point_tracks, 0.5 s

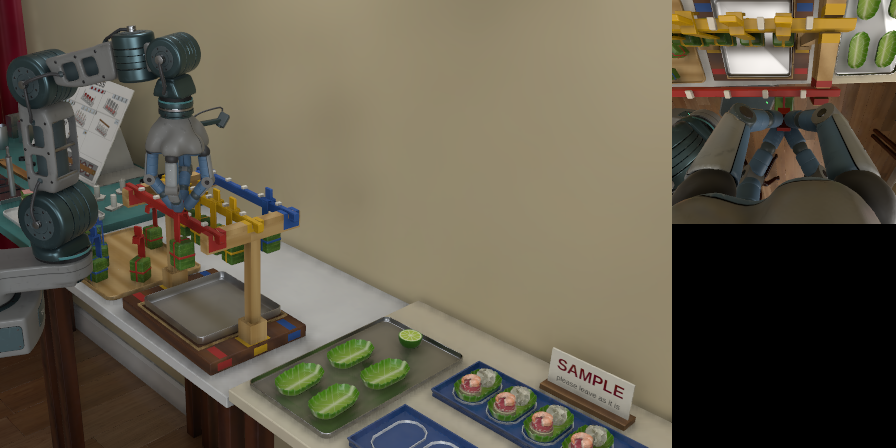R -279 -42 1477, -3 92 39, -6 39 -92, 10, tips 0 -15 156, 14 0 156, 0 14 156, -13 0 156. Base. Camera 879, 3 -92 -39
0: (176.3, 135.4, 1.431)
1: (181.0, 196.8, 1.491)
2: (177.2, 202.8, 1.464)
3: (0.000, -0.015, 0.156)
4: (0.014, 0.000, 0.156)
5: (0.000, 0.014, 0.156)
6: (-0.013, 0.000, 0.156)
base: (0.000, 0.000, 0.000)

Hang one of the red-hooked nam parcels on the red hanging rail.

0: (192.2, 140.4, 1.455)
1: (195.6, 201.6, 1.511)
2: (193.3, 205.6, 1.493)
3: (0.000, -0.012, 0.155)
4: (0.010, -0.001, 0.154)
5: (0.000, 0.010, 0.154)
6: (-0.009, -0.001, 0.154)
